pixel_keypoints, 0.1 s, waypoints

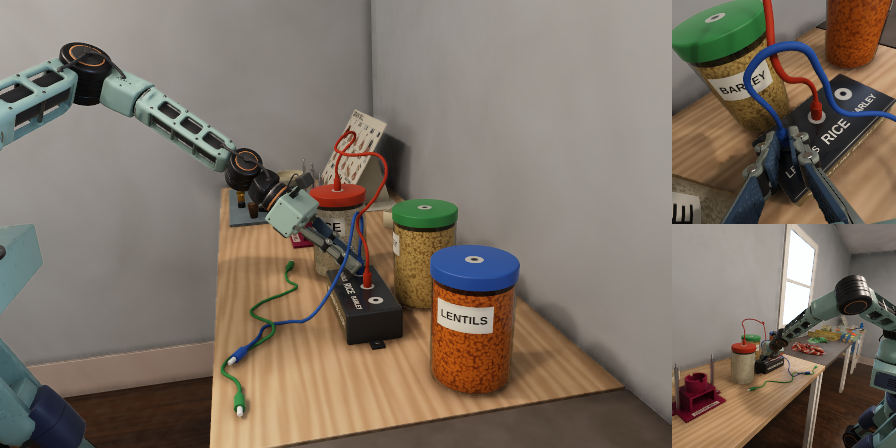R 32 72 1046, 77 64 -4, -31 32 -90, 14. Base. Camera 487, -4 -95 -32

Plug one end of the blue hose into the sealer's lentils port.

R470495501519546507513560492 B500499500
